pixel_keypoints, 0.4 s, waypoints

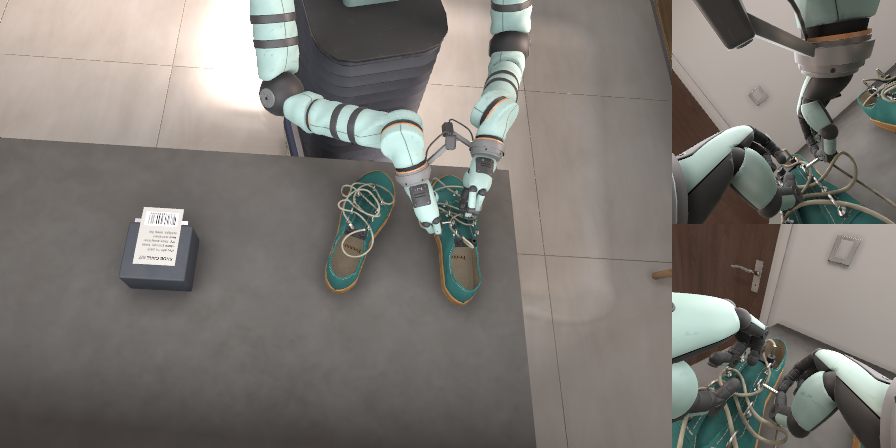R 201 2 1030, 41 44 80, -1 88 -48, 0, tips 14 32 90, 16 43 92, 5 37 56. L 244 -19 1017, -25 84 49, 5 -49 87, 7, tips 14 -25 91, 15 -54 92, 5 -36 62. Base. Camera 1014, 6 -39 -92

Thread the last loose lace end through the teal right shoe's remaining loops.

R593456500609492502610509499t501503498i501496497m500500500 L649400500623478502626490497t500500500i500500500m500500500 B500500500
